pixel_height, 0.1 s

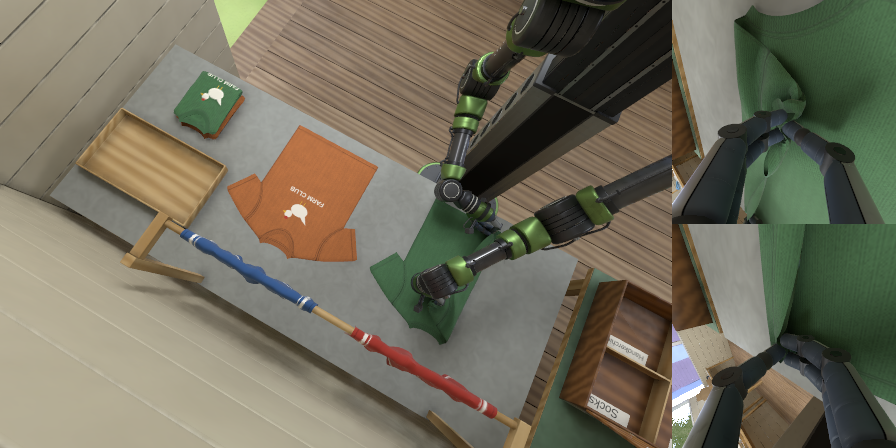R 591 1129 266, 62 71 -34, -61 71 35, 0, tips 0 -7 145, 12 5 147, -12 6 146. L 382 1125 35, 51 81 -29, -71 59 40, 0, tips 0 6 146, 12 -5 147, -12 -6 147. Base. Camera 1157, 5 97 24, 100 -5 0

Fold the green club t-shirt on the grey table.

R490229028500500500501t500526485i500481490m500481490 L435298031t500474484i500522488m500520489 B500500500
